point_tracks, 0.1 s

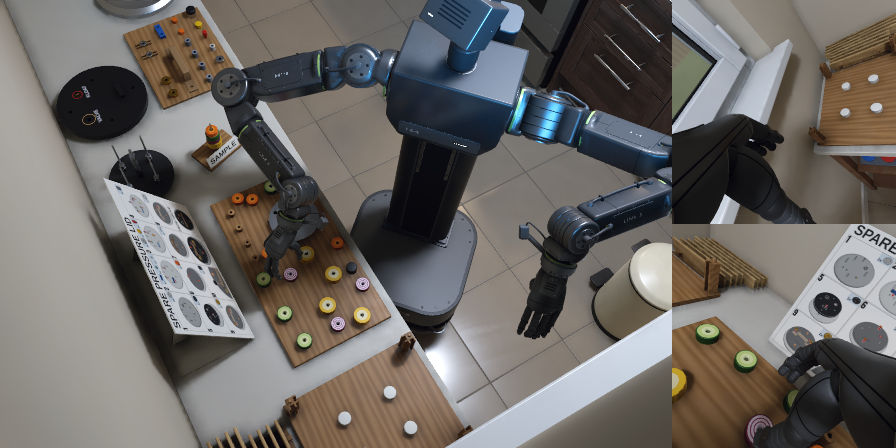R -116 101 1552, 17 63 76, -73 60 -33, 58, tips 12 4 105, 20 74 106, 5 74 105, -9 34 55, -18 33 50. L 382 169 1277, -2 47 88, 33 -83 45, 81, tips 13 10 103, 18 -89 104, 3 -90 105, -11 -90 102, -24 -88 86. Base. Camera 1515, 2 -47 -88
0: (275.0, 234.3, 1.461)
1: (299.2, 255.0, 1.565)
2: (274.8, 274.8, 1.539)
3: (0.012, 0.004, 0.105)
4: (0.020, 0.074, 0.106)
5: (0.005, 0.074, 0.105)
6: (-0.009, 0.034, 0.055)
7: (-0.018, 0.033, 0.050)
10: (545.6, 284.8, 1.171)
11: (532.1, 285.8, 1.299)
12: (521.9, 330.8, 1.254)
13: (0.013, 0.010, 0.103)
14: (0.018, -0.089, 0.104)
15: (0.003, -0.090, 0.105)
16: (-0.011, -0.090, 0.102)
17: (-0.024, -0.088, 0.086)
base: (0.000, 0.000, 0.000)

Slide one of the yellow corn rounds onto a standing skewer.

0: (298.0, 257.1, 1.447)
1: (320.2, 272.1, 1.556)
2: (301.6, 297.1, 1.525)
3: (0.012, 0.004, 0.104)
4: (0.020, 0.075, 0.106)
5: (0.005, 0.075, 0.105)
10: (545.7, 284.7, 1.171)
11: (532.1, 285.8, 1.299)
12: (522.0, 330.8, 1.254)
